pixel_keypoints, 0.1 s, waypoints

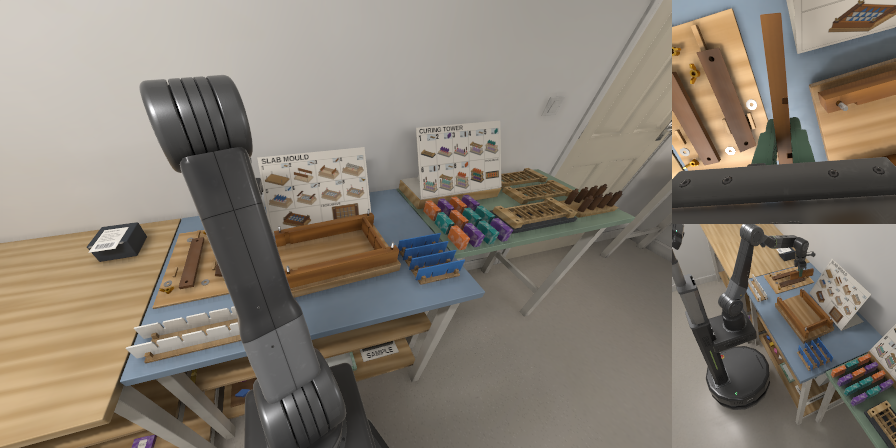R -279 -31 792, -1 76 65, 100 -5 8, 13. Base. Camera 1491, 0 -78 -62

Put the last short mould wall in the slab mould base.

R422448448427499450433498453 B500500500
